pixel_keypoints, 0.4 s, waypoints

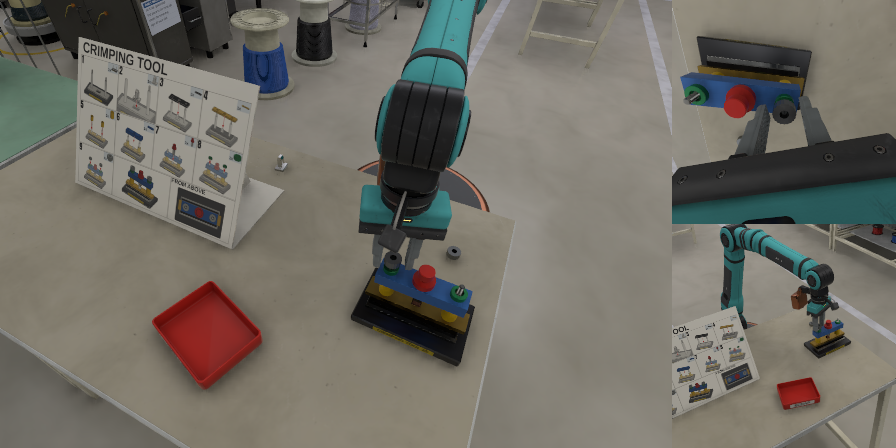R 85 51 559, -2 69 72, -99 -9 5, 36. Base. Camera 564, 3 -69 -73

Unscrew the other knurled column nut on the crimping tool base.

R569462499562547509550554491 B500500500
